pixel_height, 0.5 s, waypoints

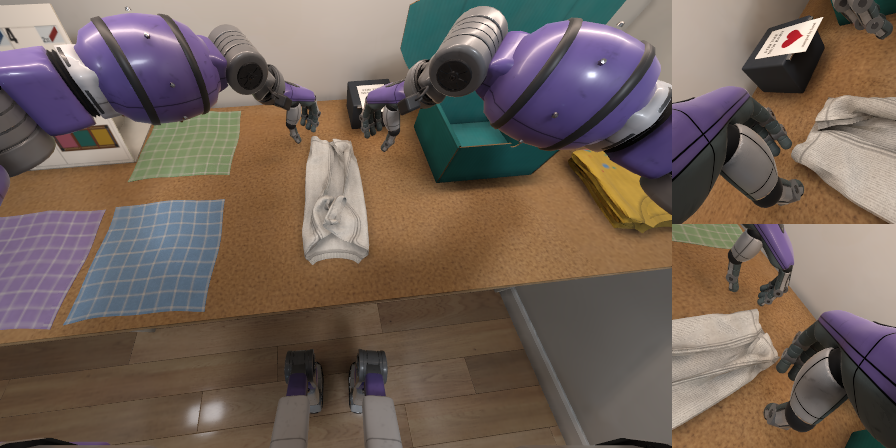R 89 342 391, 0 100 -1, -57 0 82, 36, tips 15 22 124, 21 72 125, 4 73 125, -13 72 121. L -77 383 460, 0 100 0, -58 0 -81, 36, tips 15 -22 124, 21 -72 125, 4 -73 125, -13 -73 121. Base. Head 0 62. Camera 443, 0 88 47, 100 0 0

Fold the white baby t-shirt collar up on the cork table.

R344131049501509500501t500501500i500500500m500500500r500500500 L299132053500493500499t500500500i500501500m500500500r500500500 B500500500
